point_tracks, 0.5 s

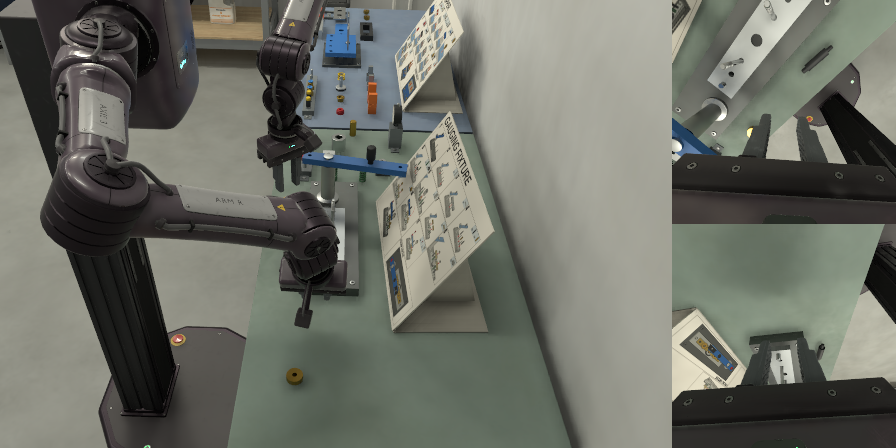R -37 126 1061, 0 40 92, -100 -6 3, 30. L -103 -90 1236, -2 74 67, -80 39 -46, 30. Base. Camera 1754, 3 -77 -64
0: (312.3, 270.4, 0.951)
1: (328.4, 292.6, 1.060)
2: (301.4, 291.0, 1.062)
10: (284.6, 133.6, 1.156)
11: (276.9, 185.3, 1.225)
12: (296.4, 177.0, 1.247)
base: (0.000, 0.000, 0.000)

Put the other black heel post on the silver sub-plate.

0: (285.5, 252.0, 1.050)
1: (304.8, 264.0, 1.166)
2: (280.4, 262.2, 1.168)
10: (291.0, 108.2, 1.223)
11: (288.7, 159.9, 1.290)
12: (296.5, 147.2, 1.324)
